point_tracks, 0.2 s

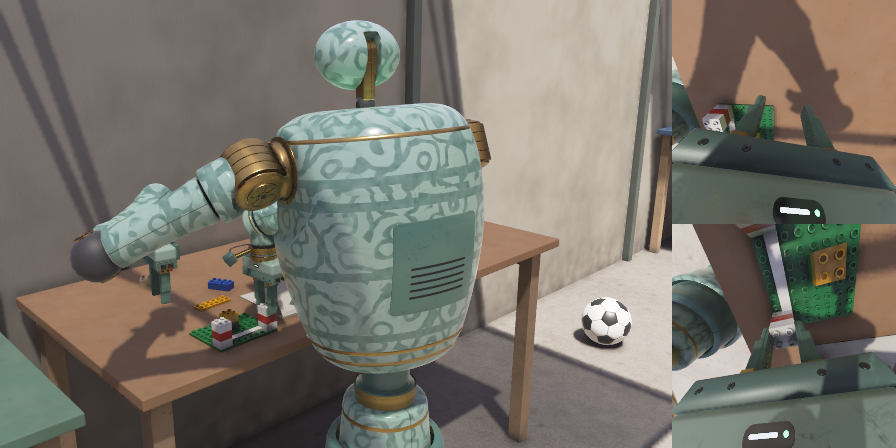R -162 192 1611, 1 96 27, -70 -18 69, 31. L -394 157 1561, 0 96 27, -55 -23 80, 51. Base. Camera 692, -1 -96 -28
0: (263.4, 256.7, 1.579)
1: (272.3, 308.8, 1.593)
2: (258.6, 302.9, 1.629)
10: (156.1, 242.0, 1.529)
11: (154.7, 288.2, 1.590)
12: (165.6, 297.8, 1.533)
base: (0.000, 0.000, 0.000)

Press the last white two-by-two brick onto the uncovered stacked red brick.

0: (263.5, 256.4, 1.580)
1: (275.1, 309.5, 1.587)
2: (256.2, 301.5, 1.636)
10: (161.5, 240.2, 1.547)
11: (159.6, 286.0, 1.608)
12: (171.2, 295.2, 1.552)
